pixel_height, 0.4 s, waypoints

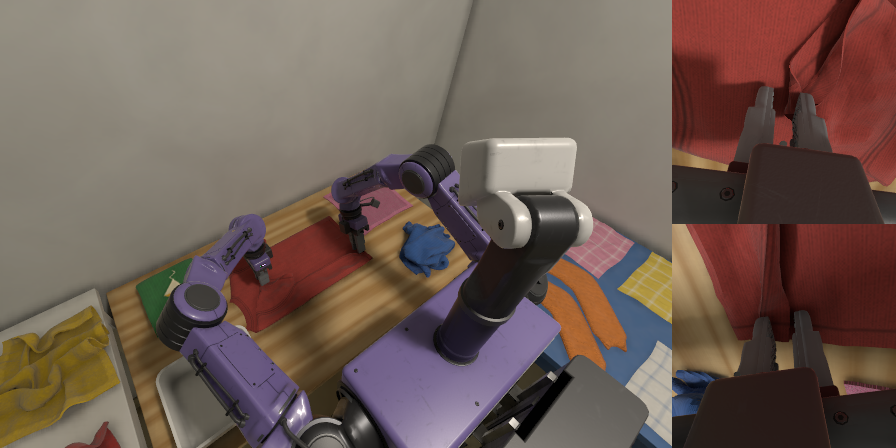R 85 839 677, 22 93 -29, -56 36 75, 17. L -217 838 552, 4 100 -5, 60 -6 -80, 18. Base. Camera 865, 1 73 68, 100 -1 0

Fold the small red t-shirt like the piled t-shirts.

R352240029520500515506 L257271028505500504505 B500500500
